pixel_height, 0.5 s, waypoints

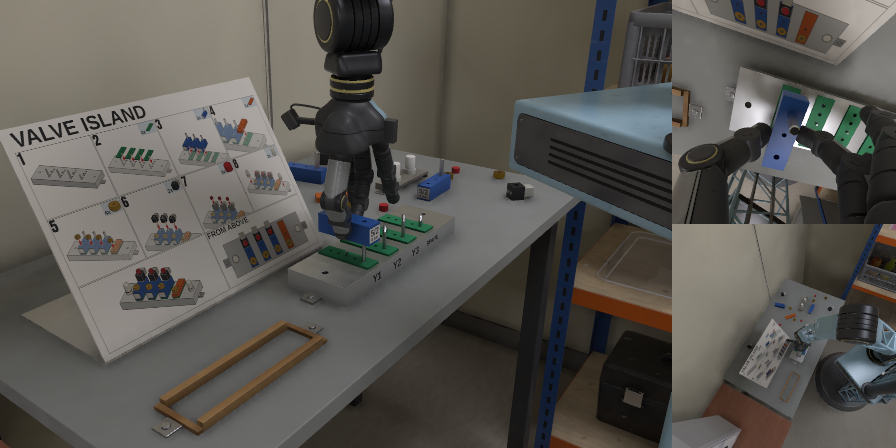R 17 363 883, -1 100 2, 39 -1 92, 24, tips 0 -26 175, 30 94 176, 0 21 177, -30 108 170. Base. Camera 460, 0 39 92, 100 1 0

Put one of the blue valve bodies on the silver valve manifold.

R349224085500500500485t500511496i500500500m500484494r500500500 B500500500
